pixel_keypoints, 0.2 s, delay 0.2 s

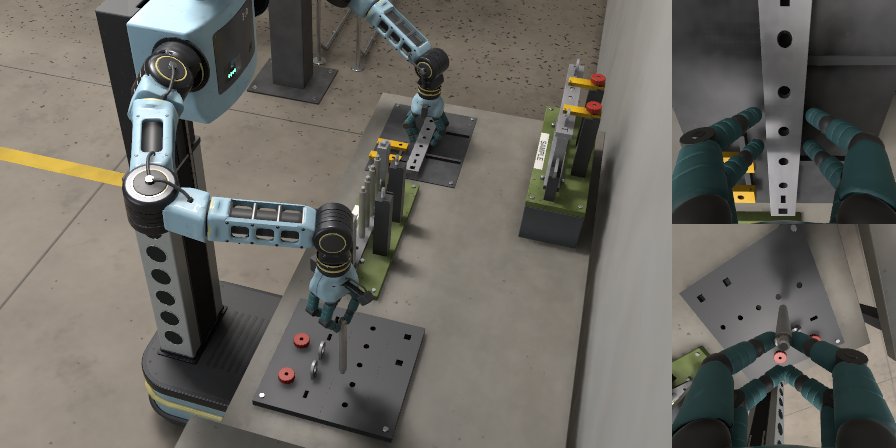R -3 172 1490, 1 74 67, -70 48 -52, 8, tips 19 -13 130, 19 12 130, -19 5 128, -19 -5 128. L 239 -237 2173, -1 73 68, 95 21 -22, 40, tips 18 28 131, 19 -29 131, -19 -28 131, -19 28 131. Base. Camera 1319, 0 -73 -68

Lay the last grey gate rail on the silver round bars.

R487496560491560555484567558t500522489i500466478m500473481r500527481 L591314502593370503580367500t500472490i500541482m500541481r500460482 B500500500
